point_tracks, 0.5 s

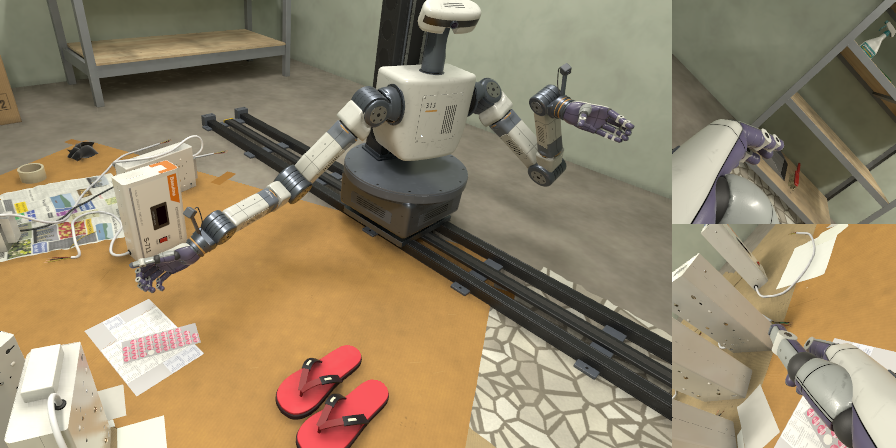R -445 161 1101, -16 81 -57, -95 3 31, 0, tips 65 95 80, 23 80 105, 5 84 111, -13 78 106, -32 68 91. L 694 -253 1159, -17 59 -79, -98 -12 13, 96, tips 15 12 123, 21 -106 124, 4 -106 125, -13 -107 122, -28 -104 102. Base. Camera 962, 7 -83 -55
0: (171.5, 247.5, 1.169)
1: (157.0, 288.6, 1.098)
2: (150.3, 288.4, 1.104)
3: (0.065, 0.095, 0.080)
4: (0.023, 0.080, 0.105)
5: (0.005, 0.084, 0.111)
6: (-0.013, 0.078, 0.106)
7: (-0.032, 0.068, 0.091)
10: (590.8, 107.2, 1.254)
11: (580.0, 122.9, 1.166)
12: (627.7, 127.1, 1.152)
13: (0.015, 0.012, 0.123)
14: (0.021, -0.106, 0.124)
15: (0.004, -0.106, 0.125)
16: (-0.013, -0.107, 0.122)
17: (-0.028, -0.104, 0.102)
base: (0.000, 0.000, 0.000)

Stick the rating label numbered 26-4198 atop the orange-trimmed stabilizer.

0: (182.4, 264.4, 1.171)
1: (178.7, 310.6, 1.169)
2: (170.6, 309.8, 1.163)
3: (0.064, 0.096, 0.080)
4: (0.023, 0.081, 0.105)
6: (-0.014, 0.078, 0.106)
10: (590.8, 107.3, 1.254)
11: (580.0, 123.0, 1.166)
12: (627.7, 127.1, 1.152)
